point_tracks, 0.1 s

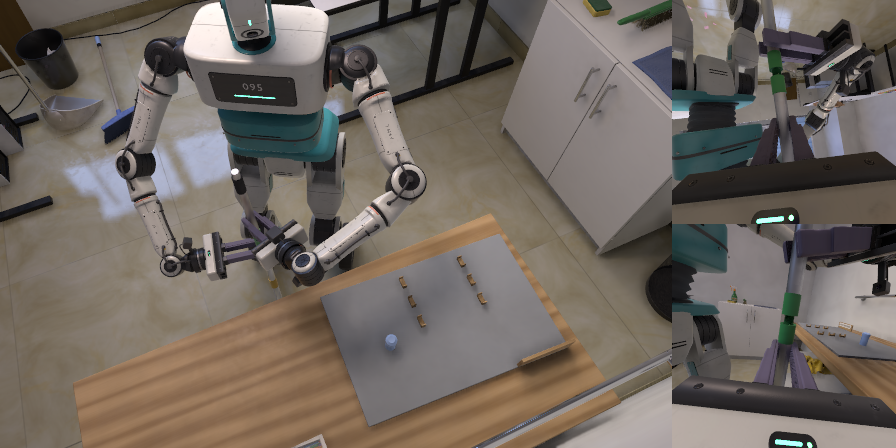R -204 61 1422, 97 -21 9, 23 84 -49, 21. L -219 -11 1295, -61 -44 67, -75 58 -31, 21. Base. Camera 1309, -3 -50 -87
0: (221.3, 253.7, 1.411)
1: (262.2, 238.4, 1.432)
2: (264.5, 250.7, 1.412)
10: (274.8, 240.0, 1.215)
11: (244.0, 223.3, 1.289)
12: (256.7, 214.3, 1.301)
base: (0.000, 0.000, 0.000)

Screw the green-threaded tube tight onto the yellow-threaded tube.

0: (221.4, 253.7, 1.411)
1: (262.8, 241.5, 1.427)
2: (264.0, 247.6, 1.417)
10: (274.7, 239.7, 1.214)
11: (239.4, 226.4, 1.283)
12: (261.1, 210.8, 1.305)
